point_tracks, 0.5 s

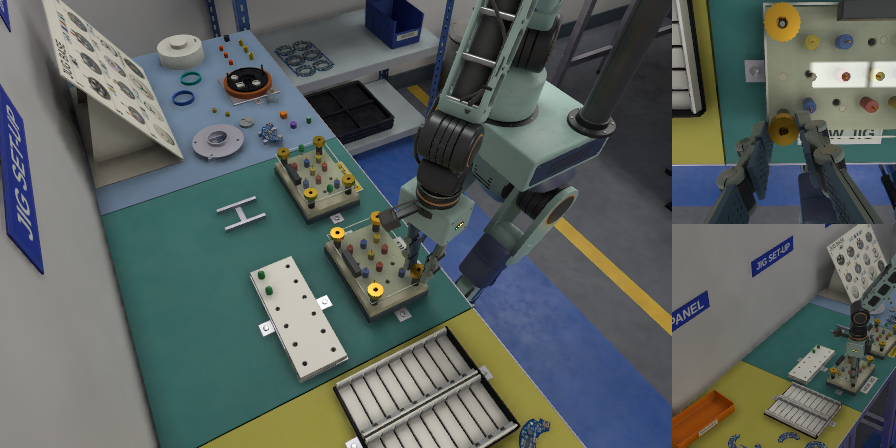R 147 73 811, 0 64 77, -67 -57 48, 25. Base. Camera 756, 0 -64 -77
0: (429.7, 220.2, 0.720)
1: (428.6, 272.5, 0.801)
2: (409.1, 256.6, 0.822)
base: (0.000, 0.000, 0.000)

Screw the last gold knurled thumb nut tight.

0: (429.3, 220.7, 0.718)
1: (417.1, 269.3, 0.804)
2: (419.7, 260.4, 0.816)
